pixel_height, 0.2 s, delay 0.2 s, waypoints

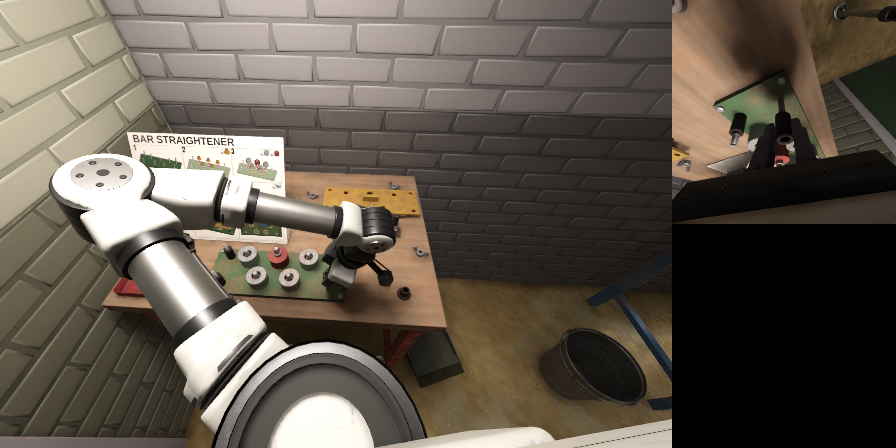R -17 541 297, -37 92 11, -28 0 -96, 22. Base. Camera 628, 0 76 65, 100 0 0

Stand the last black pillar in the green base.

R329281061501500500494 B500500500
